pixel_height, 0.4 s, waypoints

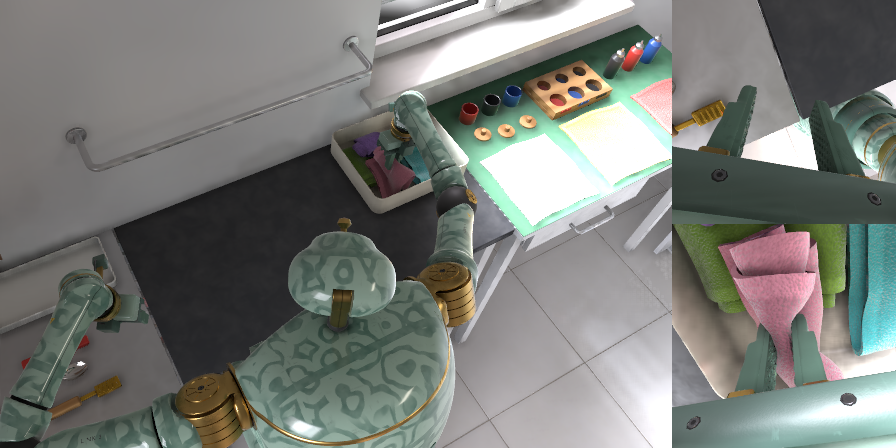R 240 1367 1126, -9 100 -5, 88 10 47, 14. L -346 1244 585, 17 95 25, 99 -15 -7, 45. Base. Camera 1451, 5 83 56, 100 -6 0

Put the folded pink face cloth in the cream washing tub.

R395165066500500500493 L130317207 B500500500
